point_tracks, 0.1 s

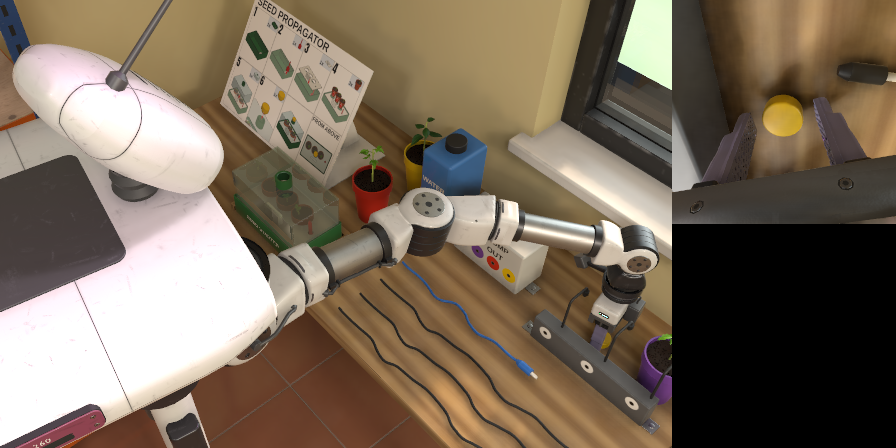R 499 207 1411, -1 74 68, 64 -52 57, 52. Base. Camera 1217, -2 -68 -74
0: (618.7, 290.5, 1.330)
1: (593.5, 345.6, 1.391)
2: (610.2, 322.5, 1.432)
base: (0.000, 0.000, 0.000)

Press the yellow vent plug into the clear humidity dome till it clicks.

0: (618.9, 290.6, 1.330)
1: (598.5, 339.1, 1.402)
2: (605.9, 328.8, 1.420)
